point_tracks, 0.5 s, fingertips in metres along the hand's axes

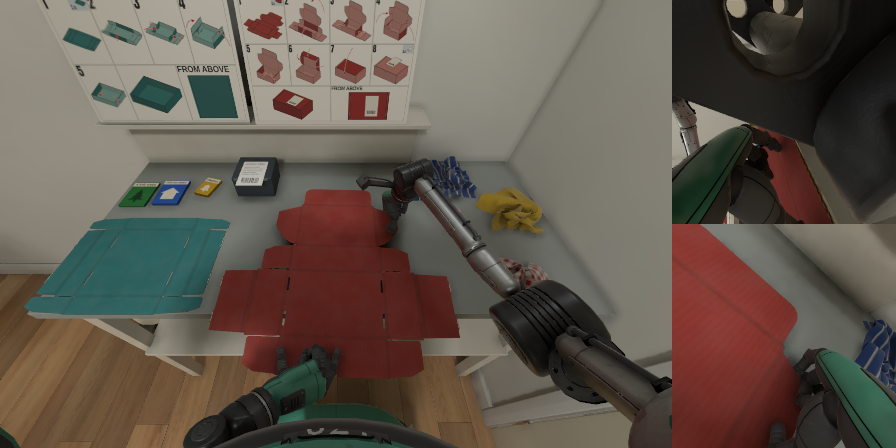R 146 1 731, 0 83 55, 0 -55 83, 30, tips 16 16 107, 16 79 107, 6 43 74, -10 40 66, -21 39 59. L -52 259 515, 1 -24 97, -100 -2 0, 69, tips 15 12 123, 15 -100 125, 6 -44 75, -10 -41 66, -21 -39 59. Base. Head 0 45. Camera 1360, 0 -66 -75
0: (391.6, 184.7, 0.665)
1: (388.0, 228.4, 0.710)
2: (385.1, 218.6, 0.752)
3 thumb: (0.016, 0.016, 0.107)
4 index: (0.016, 0.079, 0.107)
5 middle: (0.006, 0.043, 0.074)
6 ring: (-0.010, 0.040, 0.066)
7 little: (-0.021, 0.039, 0.059)
10: (301.0, 409.1, 0.399)
11: (287.0, 351.8, 0.515)
12: (331.5, 353.0, 0.515)
13 thumb: (0.015, 0.012, 0.123)
14 index: (0.015, -0.100, 0.125)
15 middle: (0.006, -0.044, 0.075)
16 ring: (-0.010, -0.041, 0.066)
17 little: (-0.021, -0.039, 0.059)
base: (0.000, 0.000, 0.000)
head: (0.001, 0.787)

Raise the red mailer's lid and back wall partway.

0: (391.5, 184.7, 0.665)
1: (387.9, 228.4, 0.711)
2: (385.0, 218.6, 0.753)
3 thumb: (0.016, 0.015, 0.107)
4 index: (0.016, 0.076, 0.107)
5 middle: (0.006, 0.044, 0.075)
10: (303.6, 382.5, 0.399)
11: (289.5, 331.3, 0.515)
12: (332.7, 332.4, 0.515)
14 index: (0.016, -0.095, 0.126)
15 middle: (0.006, -0.043, 0.075)
17 little: (-0.021, -0.038, 0.060)
